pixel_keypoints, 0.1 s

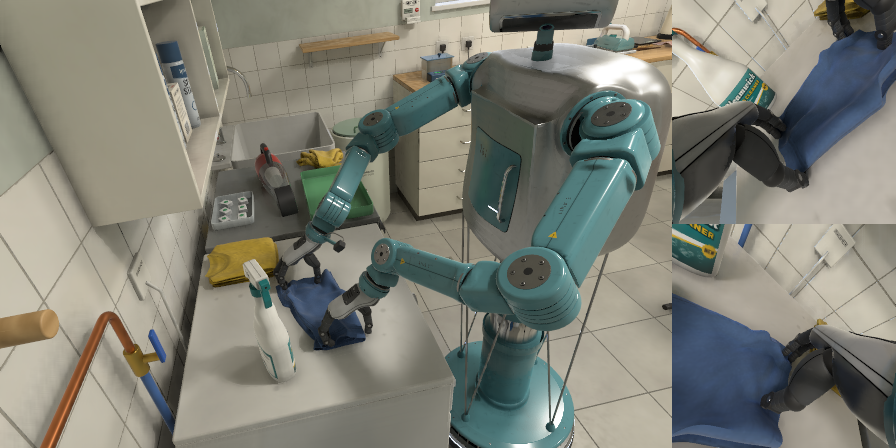R -89 152 1064, 10 84 53, -99 15 -4, 70, tips 15 8 125, 21 94 124, 4 92 124. L 29 241 897, 11 84 54, 97 -20 12, 73, tips 15 -5 125, 21 -95 125, 4 -90 125. Base. Camera 1555, -10 -84 -53

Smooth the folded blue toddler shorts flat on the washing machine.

R457530500484581501444590500t501490499i500502499m501507499 L506601500532653501489669500t500500500i500497499m500498500
